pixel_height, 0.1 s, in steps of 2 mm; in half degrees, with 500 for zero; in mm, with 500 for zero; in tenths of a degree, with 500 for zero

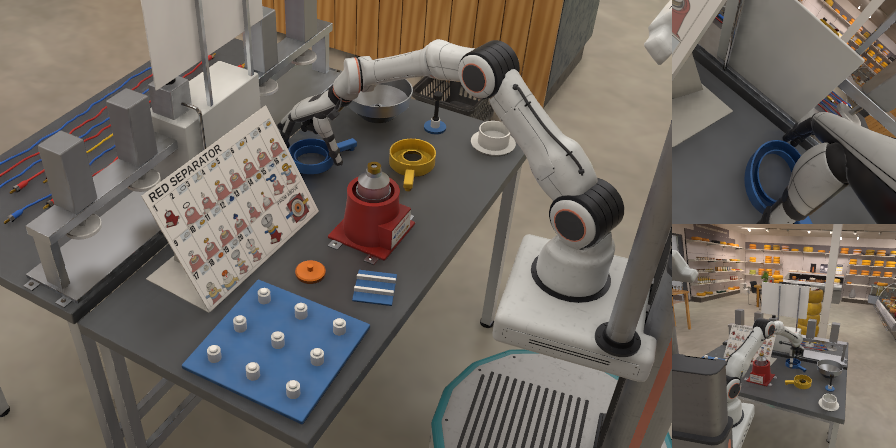R -69 1290 1811, 1 100 -1, -89 2 45, 136, tips 21 -15 175, 34 147 177, 9 149 178, -14 57 94, -30 56 85. Base. Camera 2086, 0 65 76, 100 0 0

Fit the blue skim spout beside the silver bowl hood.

R310151398500500500496t500505501i500493501m500495500r500500500l501500500
